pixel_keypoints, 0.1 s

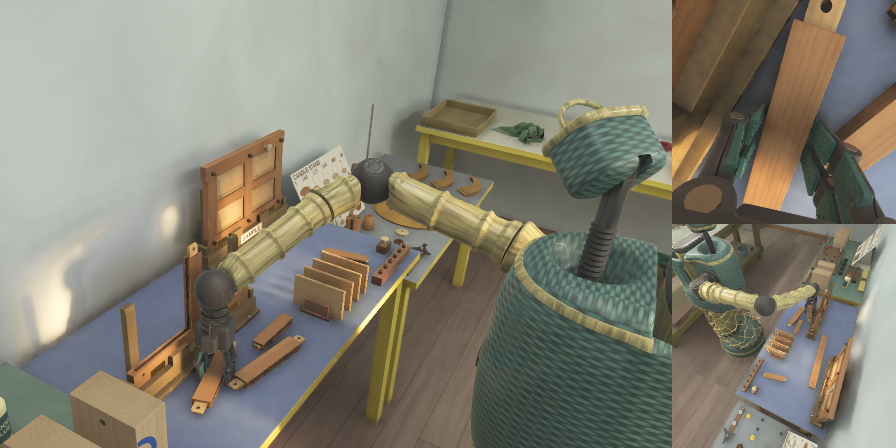R -281 343 1402, -8 88 47, 98 15 -10, 51. Base. Camera 995, 8 -88 -46

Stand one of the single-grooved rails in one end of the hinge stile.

R379656500370714499389720501 B500500500
